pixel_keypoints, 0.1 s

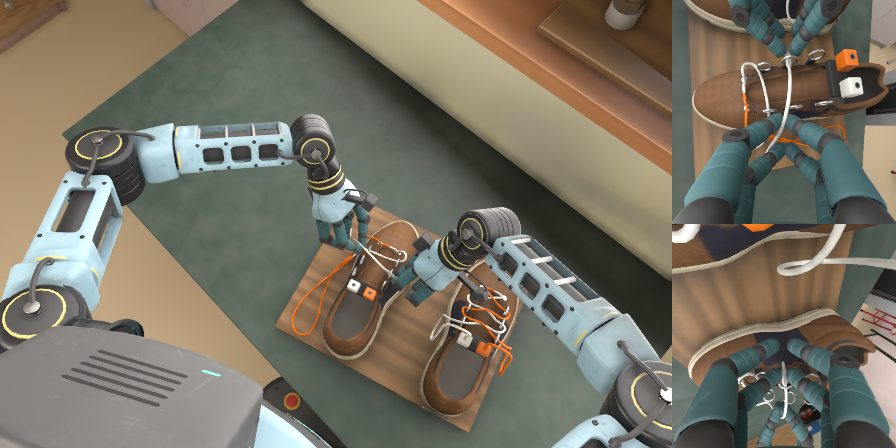R 126 106 936, -42 43 80, -55 58 -60, 7, tips 19 -12 130, 19 11 130, -19 10 130, -19 -10 129. L 27 33 966, 29 74 61, -58 64 -50, 0, tips 18 5 132, 19 -6 133, -19 -4 132, -19 8 132. Base. Camera 1025, -6 -38 -92

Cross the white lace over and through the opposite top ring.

R607554508572583509564601506t500499501i500502501m500503501r500497501 L494449500t500494498i500510496m500508497r500491497 B500500500
